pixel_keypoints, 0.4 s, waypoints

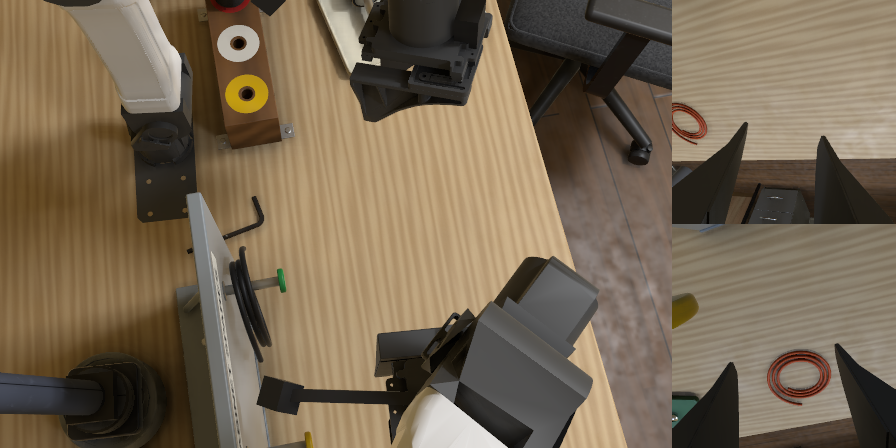R 45 167 628, -2 32 95, -10 -94 32, 75. L 41 -127 700, 10 55 83, 32 -81 50, 54. Camera 803, 1 -30 -95

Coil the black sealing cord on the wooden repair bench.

L495165501531325468487375470
